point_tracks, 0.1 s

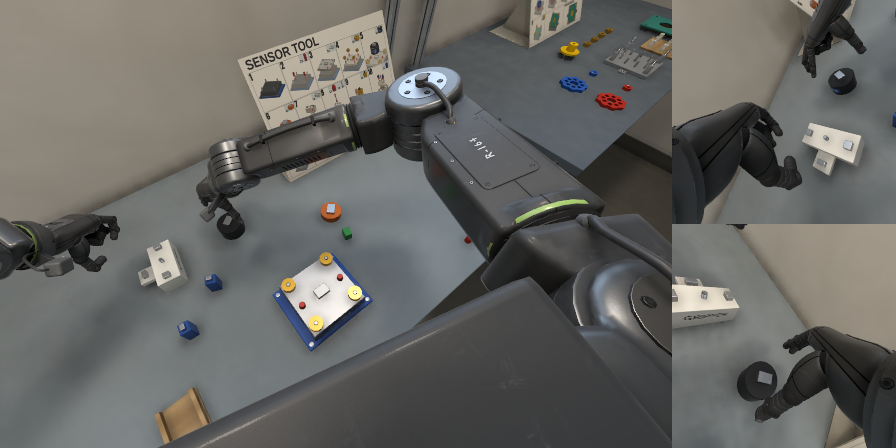R -249 -31 617, 0 54 84, -85 -45 29, 81, tips 13 -10 103, 20 88 105, 5 89 106, -8 33 60, -18 32 55. L -406 47 507, 0 54 84, -1 84 -54, 20, tips 14 -17 90, 14 -62 92, 5 -36 62, -9 -34 55, -18 -32 50. Base. Head -23 57. Camera 584, 0 -54 -84
0: (199.4, 171.1, 0.516)
1: (238.8, 219.2, 0.603)
2: (205.3, 199.4, 0.632)
3: (0.013, -0.010, 0.103)
4: (0.020, 0.088, 0.105)
5: (0.005, 0.089, 0.106)
6: (-0.008, 0.033, 0.060)
7: (-0.018, 0.032, 0.055)
10: (53.8, 210.8, 0.406)
11: (104.8, 259.1, 0.496)
12: (114.6, 239.5, 0.518)
13: (0.014, -0.017, 0.090)
14: (0.014, -0.062, 0.092)
15: (0.005, -0.036, 0.062)
16: (-0.009, -0.034, 0.055)
17: (-0.018, -0.032, 0.050)
base: (0.000, 0.000, 0.000)
head: (-0.399, 0.998)

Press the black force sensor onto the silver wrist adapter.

3: (0.013, -0.011, 0.103)
4: (0.020, 0.089, 0.105)
5: (0.005, 0.090, 0.105)
6: (-0.008, 0.033, 0.058)
7: (-0.017, 0.033, 0.051)
10: (54.0, 210.9, 0.406)
11: (104.8, 259.2, 0.496)
12: (114.7, 239.3, 0.518)
13: (0.014, -0.016, 0.091)
14: (0.015, -0.062, 0.091)
17: (-0.017, -0.032, 0.049)
